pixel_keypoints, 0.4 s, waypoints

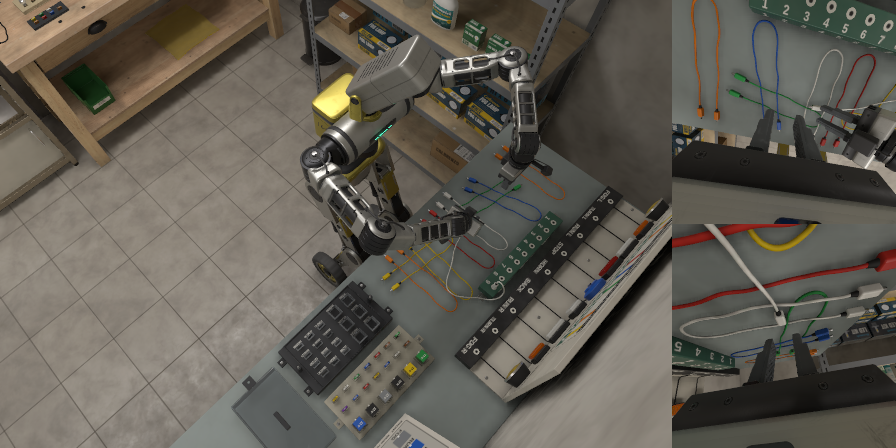R 458 -25 1739, 48 -15 87, -76 -57 32, 25. L 551 -134 1647, 5 44 89, -70 65 -28, 28. Base. Camera 2469, -5 -44 -89

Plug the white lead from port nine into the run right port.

R623501516638499515626488515 L680405500667442501674430499 B500500500
